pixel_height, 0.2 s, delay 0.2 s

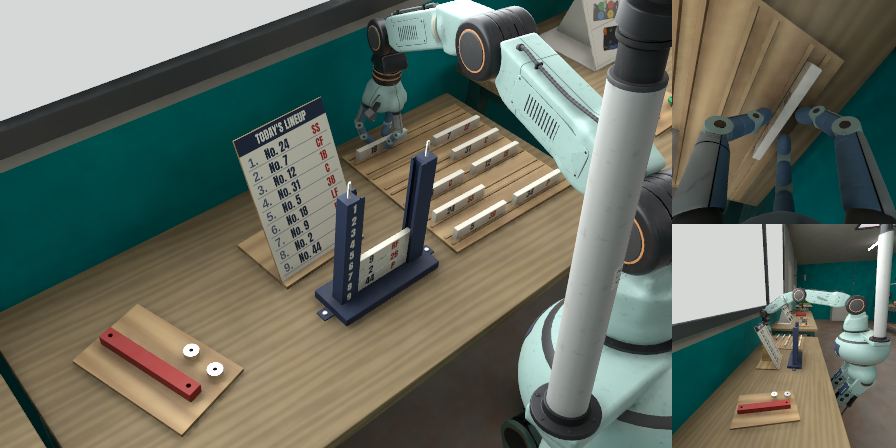R 132 1000 1332, 0 100 -1, -61 1 79, 32, tips 0 -24 147, 21 12 147, -21 12 147. Base. Camera 1036, 2 69 72, 100 -3 0

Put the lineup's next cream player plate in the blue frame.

R380139028500500500499t500499500i500500499m500500499
